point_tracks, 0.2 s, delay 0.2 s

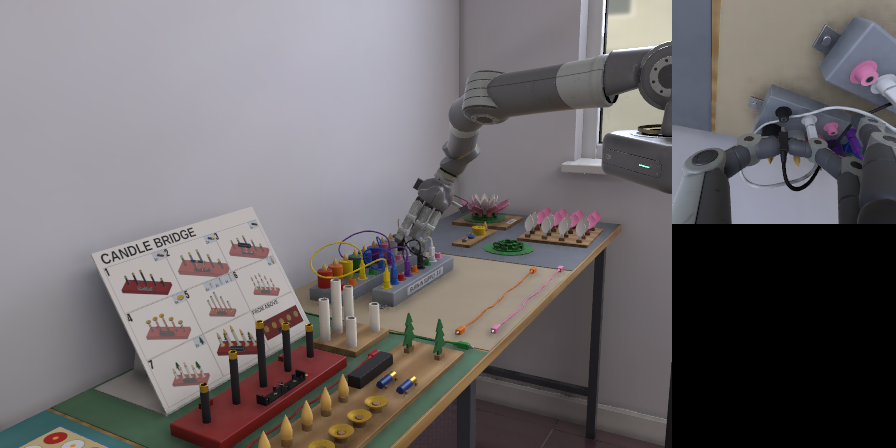R 218 31 1951, -45 85 26, -20 19 -96, 5, tips 0 -16 157, 30 96 176, 0 13 159, -30 95 176. Base. Camera 570, -4 -97 -23
0: (432.2, 197.7, 1.920)
1: (412.0, 233.1, 1.963)
2: (411.2, 234.9, 1.939)
3: (0.000, -0.016, 0.157)
4: (0.030, 0.096, 0.176)
5: (0.000, 0.013, 0.159)
6: (-0.030, 0.095, 0.176)
base: (0.000, 0.000, 0.000)

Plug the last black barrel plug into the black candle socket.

0: (434.4, 202.3, 1.920)
1: (412.0, 236.5, 1.961)
2: (411.4, 238.0, 1.942)
3: (0.000, 0.002, 0.145)
4: (0.030, 0.095, 0.176)
5: (0.000, -0.017, 0.138)
